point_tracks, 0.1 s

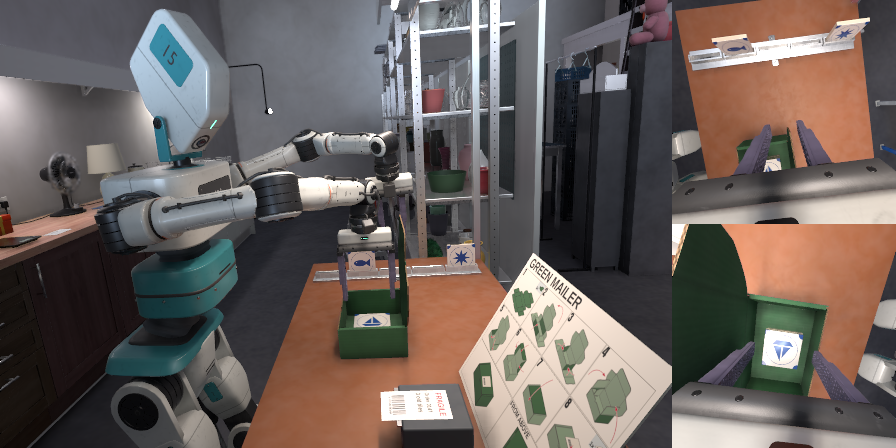R 83 176 1088, 9 97 22, -99 7 10, 106. L 168 22 1256, 15 91 39, 99 -12 -11, 47. Base. Camera 552, -8 -97 -23
0: (364.5, 247.1, 1.062)
1: (393.2, 291.6, 1.081)
2: (343.0, 294.1, 1.094)
10: (388.6, 191.8, 1.209)
11: (404.4, 229.1, 1.252)
12: (381.4, 231.8, 1.260)
base: (0.000, 0.000, 0.000)

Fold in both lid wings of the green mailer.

0: (362.8, 239.1, 1.016)
1: (392.5, 286.5, 1.032)
2: (339.9, 288.9, 1.044)
10: (388.6, 191.6, 1.209)
11: (404.5, 228.9, 1.252)
12: (381.4, 231.6, 1.259)
